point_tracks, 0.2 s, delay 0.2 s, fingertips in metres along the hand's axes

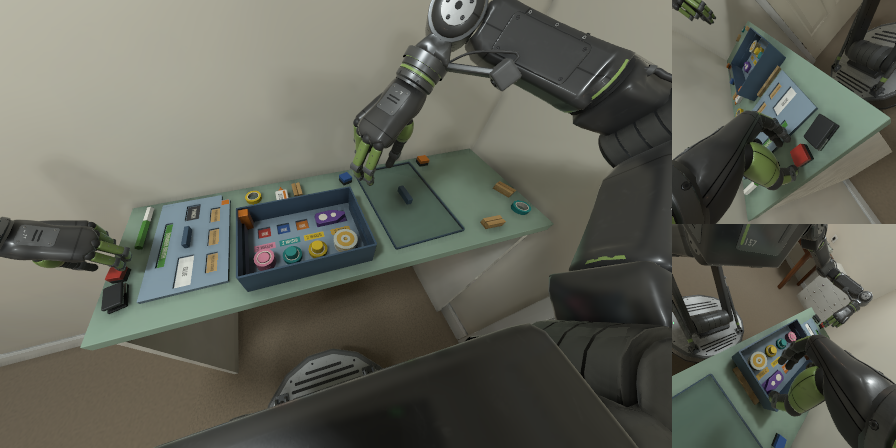R 81 -102 418, 0 51 86, -78 54 -33, 43, tips 15 18 124, 24 76 125, 6 76 125, -10 40 66, -21 39 59. L -473 84 460, -11 46 88, -97 12 -19, 36, tips 15 -21 124, 24 -72 125, 6 -73 125, -10 -40 66, -21 -39 60. Base. Head -15 52. Camera 1265, 0 -62 -79
0: (392.5, 106.5, 0.315)
1: (389.9, 160.6, 0.429)
2: (365.8, 176.1, 0.408)
3 thumb: (0.015, 0.018, 0.124)
4 index: (0.024, 0.076, 0.125)
5 middle: (0.006, 0.076, 0.125)
6 ring: (-0.010, 0.040, 0.066)
7 little: (-0.021, 0.039, 0.059)
10: (44.1, 241.5, 0.354)
11: (88.4, 266.0, 0.455)
12: (120.5, 261.7, 0.466)
13 thumb: (0.015, -0.021, 0.124)
14 index: (0.024, -0.072, 0.125)
15 middle: (0.006, -0.073, 0.125)
16 ring: (-0.010, -0.040, 0.066)
17 little: (-0.021, -0.039, 0.060)
base: (0.000, 0.000, 0.000)
head: (-0.270, 0.904)

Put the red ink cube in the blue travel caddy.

0: (409.6, 107.7, 0.312)
1: (408.3, 166.3, 0.418)
2: (378.2, 175.8, 0.408)
4 index: (0.024, 0.077, 0.125)
10: (44.2, 241.5, 0.354)
11: (88.5, 266.0, 0.455)
12: (120.5, 261.7, 0.466)
13 thumb: (0.015, -0.020, 0.125)
16 ring: (-0.010, -0.040, 0.065)
17 little: (-0.021, -0.039, 0.059)
